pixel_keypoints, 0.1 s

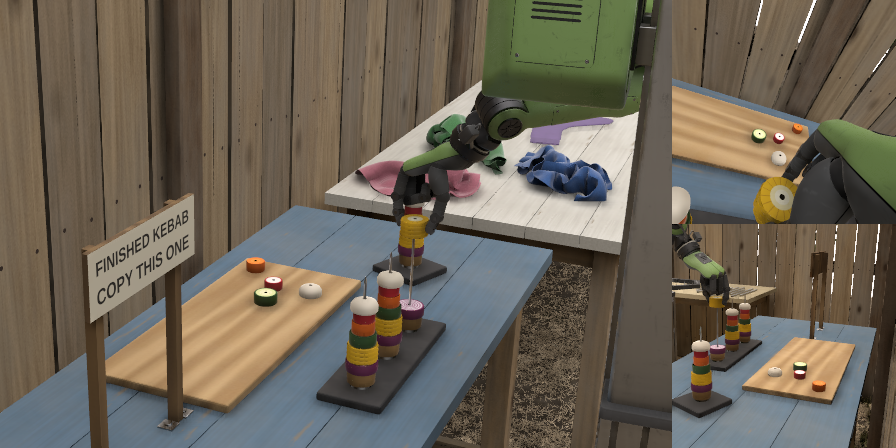R 125 -4 1756, -16 97 19, -79 -24 57, 25, tips 15 19 124, 16 73 126, 7 45 63, -10 43 56. Base. Camera 802, 3 -94 -35

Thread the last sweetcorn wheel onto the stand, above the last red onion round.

R593405506585520507570513502t501509499i501491499r500500500 B500500500
